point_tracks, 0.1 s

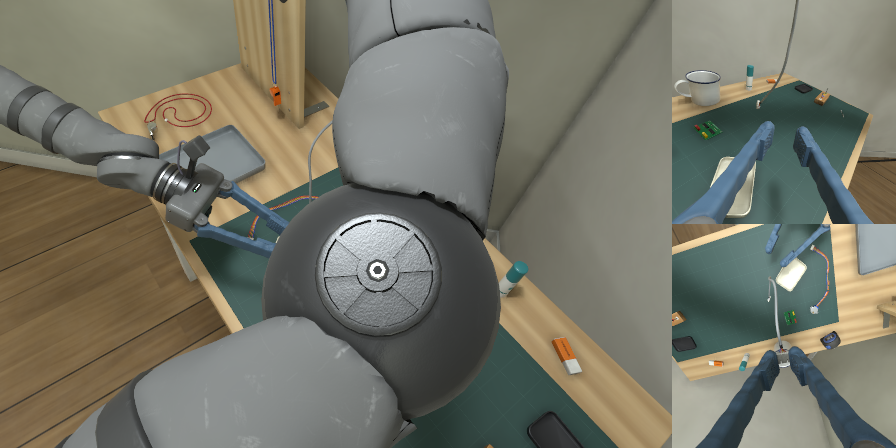R 47 -157 508, 5 51 86, -51 -73 47, 14. L -91 23 670, 88 46 9, -32 73 -61, 26. Camera 1496, 7 -58 -81
0: (378.8, -9.2, 0.405)
1: (383.0, 98.6, 0.500)
2: (367.3, 82.0, 0.516)
10: (206.1, 202.0, 0.659)
11: (270.1, 249.5, 0.656)
12: (282.1, 227.2, 0.684)

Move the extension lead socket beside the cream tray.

0: (380.3, -19.3, 0.398)
1: (383.4, 91.0, 0.494)
2: (369.5, 76.5, 0.507)
10: (214.2, 208.5, 0.674)
11: (277.4, 253.1, 0.664)
12: (289.6, 230.2, 0.690)
